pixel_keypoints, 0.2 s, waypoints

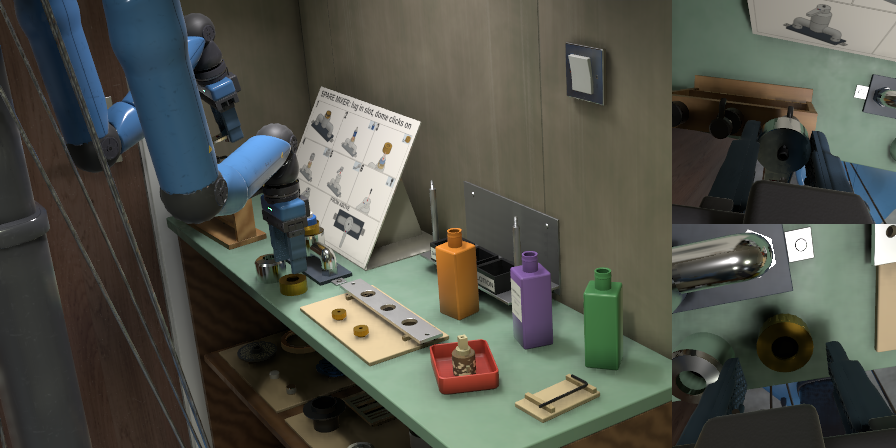R -85 67 1951, 11 93 35, 46 26 -85, 65. L -216 -191 2170, 26 82 51, 48 36 -80, 38. Base. Camera 801, -10 -93 -35

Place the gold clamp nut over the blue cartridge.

R449490507447569507465590507 L377283500399365502390355498 B500500500
